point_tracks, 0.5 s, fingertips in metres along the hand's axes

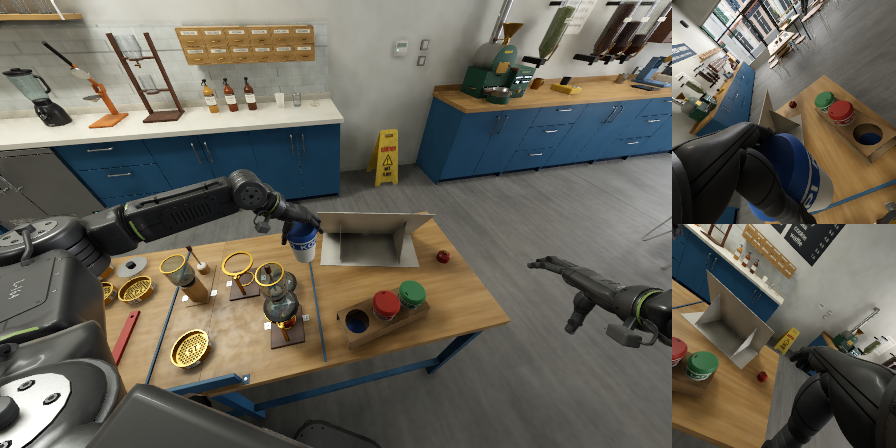R 428 145 452, -4 57 82, -3 -82 56, 81, tips 12 -24 96, 18 103 96, 3 103 97, -10 103 94, -24 99 77. L -93 34 611, 0 72 70, -91 29 -30, 81, tips 12 10 103, 18 -95 101, 3 -84 105, -10 -82 102, -23 -90 84. Base. Head 16 44. Camera 1592, 0 -72 -70
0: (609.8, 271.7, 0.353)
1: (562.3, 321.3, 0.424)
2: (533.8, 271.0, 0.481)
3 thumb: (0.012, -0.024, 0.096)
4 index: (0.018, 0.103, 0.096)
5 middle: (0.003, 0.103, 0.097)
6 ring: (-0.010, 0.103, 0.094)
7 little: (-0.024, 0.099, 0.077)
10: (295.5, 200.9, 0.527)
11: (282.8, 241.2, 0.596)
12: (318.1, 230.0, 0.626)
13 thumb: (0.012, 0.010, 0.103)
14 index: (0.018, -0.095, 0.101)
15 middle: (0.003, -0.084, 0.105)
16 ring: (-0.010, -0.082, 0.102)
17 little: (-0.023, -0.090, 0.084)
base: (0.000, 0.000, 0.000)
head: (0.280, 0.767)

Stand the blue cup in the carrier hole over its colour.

0: (610.1, 271.9, 0.353)
1: (562.4, 321.5, 0.424)
2: (533.9, 271.2, 0.480)
4 index: (0.018, 0.103, 0.095)
7 little: (-0.024, 0.100, 0.076)
10: (340.1, 241.3, 0.515)
11: (323.9, 277.1, 0.586)
12: (354.6, 264.3, 0.614)
13 thumb: (0.009, -0.008, 0.106)
14 index: (0.016, -0.080, 0.107)
15 middle: (0.004, -0.073, 0.105)
16 ring: (-0.009, -0.078, 0.103)
